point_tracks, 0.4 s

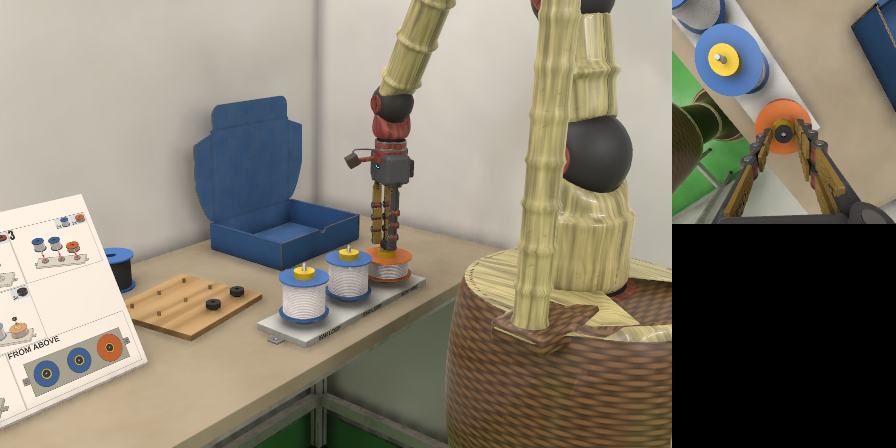R 106 27 1529, -2 95 30, -32 -29 90, 37. Base. Camera 596, 1 -95 -30
0: (388.3, 179.7, 1.494)
1: (391.4, 240.3, 1.504)
2: (380.9, 231.9, 1.555)
base: (0.000, 0.000, 0.000)

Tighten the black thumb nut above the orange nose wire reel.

0: (388.3, 179.9, 1.493)
1: (399.5, 237.8, 1.521)
2: (372.7, 234.8, 1.537)
